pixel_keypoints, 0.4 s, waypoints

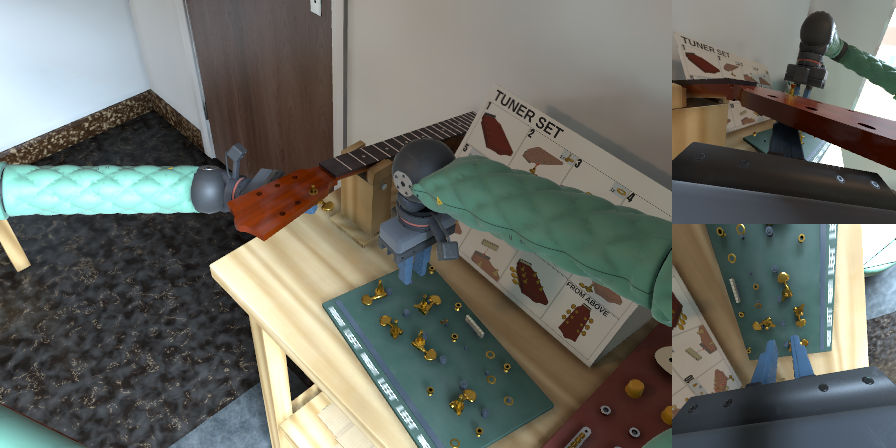R 121 75 999, 1 70 71, -82 41 -40, 20. L -47 -31 1081, 90 16 -40, -40 66 -64, 0. Base. Camera 1719, -1 -70 -71

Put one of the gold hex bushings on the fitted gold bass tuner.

R629582532628644530610662529 L414457499471476497475465497 B500500500
